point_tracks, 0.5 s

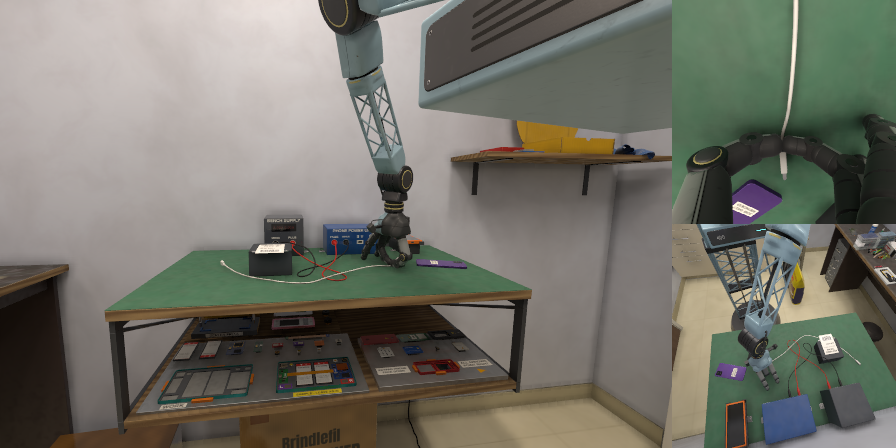R 179 131 979, 0 97 25, -52 -21 83, 0, tips 0 -13 157, 30 107 170, 0 7 160, -30 108 170. Camera 1076, 1 -99 -12
0: (391.9, 227.9, 0.950)
1: (392.4, 264.6, 0.971)
2: (388.3, 262.6, 0.988)
3: (0.000, -0.013, 0.157)
4: (0.030, 0.107, 0.170)
5: (0.000, 0.007, 0.160)
6: (-0.030, 0.108, 0.170)

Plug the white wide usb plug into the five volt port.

0: (392.9, 224.0, 0.944)
1: (393.3, 260.7, 0.969)
2: (389.1, 258.6, 0.986)
3: (0.000, -0.007, 0.154)
4: (0.030, 0.098, 0.175)
5: (0.000, -0.006, 0.153)
6: (-0.030, 0.097, 0.175)
